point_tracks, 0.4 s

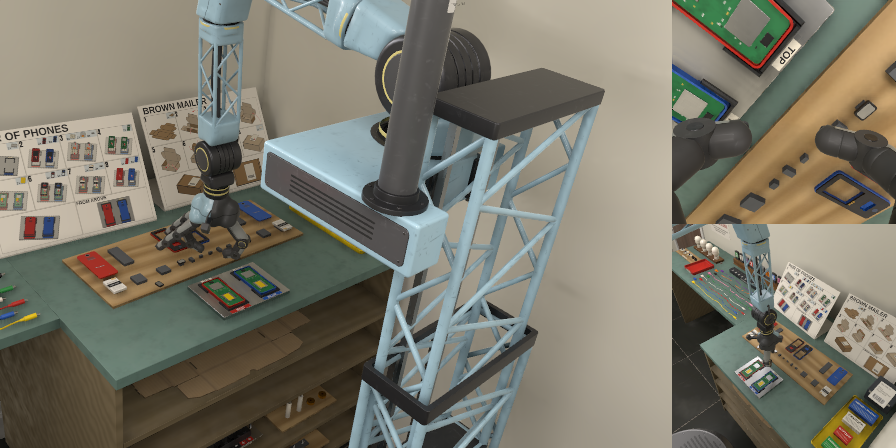R -304 71 1759, -14 81 56, -98 -20 6, 45, tips 0 -35 158, 30 124 157, 0 33 160, -30 125 157. Camera 1022, 13 -86 -49
0: (214.2, 211.9, 1.691)
1: (225.0, 254.6, 1.757)
2: (199.5, 249.2, 1.761)
3: (0.000, -0.035, 0.158)
4: (0.030, 0.124, 0.157)
5: (0.000, 0.033, 0.160)
6: (-0.030, 0.125, 0.157)

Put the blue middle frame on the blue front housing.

0: (203.7, 192.1, 1.773)
1: (212.4, 231.9, 1.846)
2: (187.2, 232.7, 1.823)
4: (0.030, 0.125, 0.157)
